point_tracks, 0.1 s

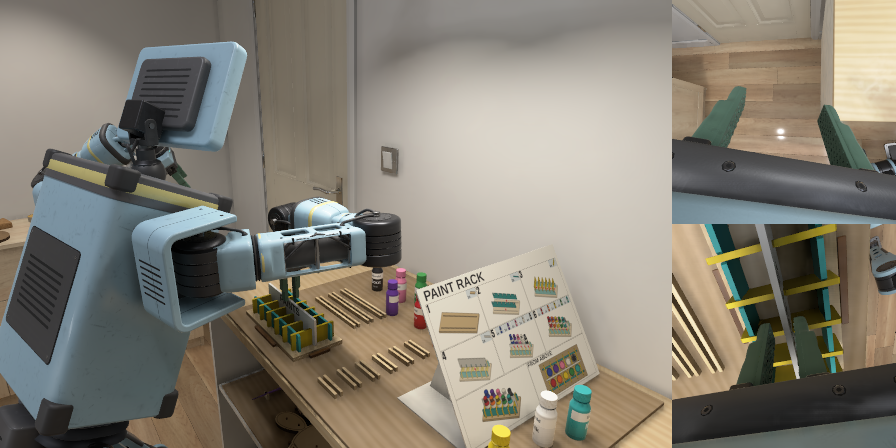R -119 184 1212, 2 95 30, -84 18 -52, 20. L -485 -140 1482, 39 64 66, 38 54 -75, 70. Base. Camera 651, -1 -95 -30
0: (287.3, 250.4, 1.176)
1: (296.2, 291.3, 1.223)
2: (282.6, 295.3, 1.202)
10: (159.1, 151.3, 1.403)
11: (185.0, 186.1, 1.448)
12: (181.2, 172.8, 1.516)
base: (0.000, 0.000, 0.000)

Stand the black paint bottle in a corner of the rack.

0: (292.2, 242.8, 1.182)
1: (300.9, 284.0, 1.228)
2: (287.6, 287.9, 1.206)
10: (159.1, 151.4, 1.403)
11: (185.0, 186.2, 1.448)
12: (181.2, 172.9, 1.516)
